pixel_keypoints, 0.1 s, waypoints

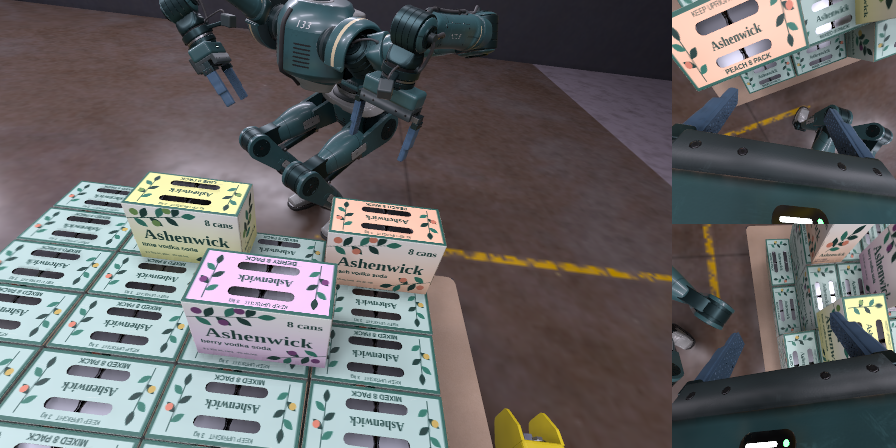R -237 -301 821, 46 79 40, -1 45 -89, 110. L 86 -170 712, -20 72 66, -78 -53 33, 110. Camera 1072, 9 -75 -66

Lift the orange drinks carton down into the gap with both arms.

R390308571437359505402374524 L604364469547421453604467486
